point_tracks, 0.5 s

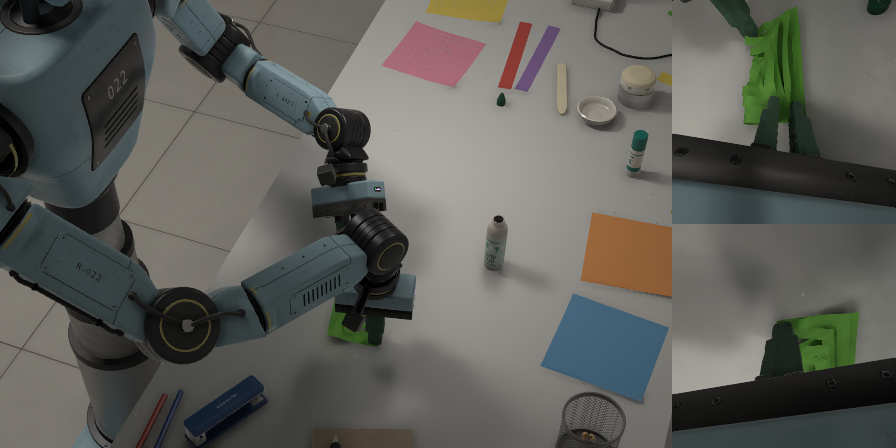R 59 166 1640, 3 68 73, -99 -9 13, 0. L 28 58 1730, 9 100 -5, -81 10 57, 12. Camera 1324, -3 -68 -73
0: (374.3, 282.2, 1.553)
1: (381.0, 334.7, 1.639)
2: (367.8, 333.2, 1.642)
10: (346.1, 184.0, 1.736)
11: (344.2, 260.4, 1.739)
12: (361.2, 258.8, 1.720)

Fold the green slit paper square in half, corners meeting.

0: (374.2, 284.4, 1.557)
1: (380.9, 336.7, 1.643)
2: (367.6, 335.3, 1.645)
10: (351.2, 163.4, 1.731)
11: (352.8, 239.3, 1.748)
12: (371.1, 237.5, 1.733)
